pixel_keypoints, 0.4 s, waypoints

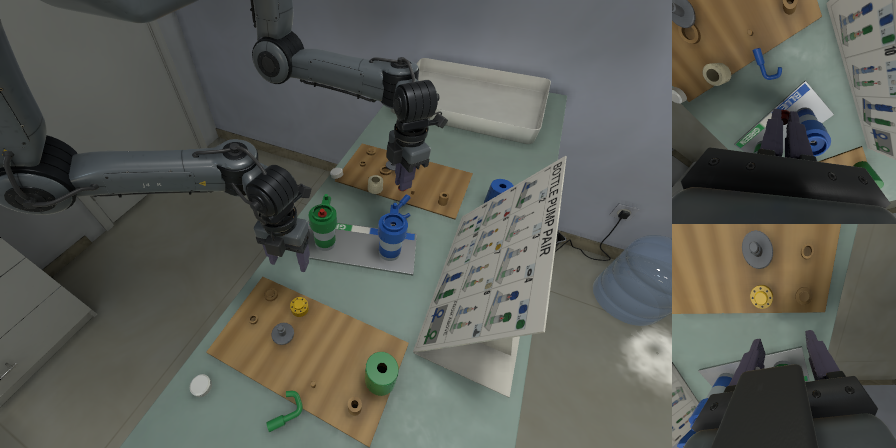R -102 78 738, 3 65 76, -96 -20 21, 60. L 162 -101 813, 4 65 76, 40 68 -61, 10. Base. Camera 724, -4 -65 -76

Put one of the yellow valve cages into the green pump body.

R451549482477604484442591485 L565407414561475427557466420 B500500500
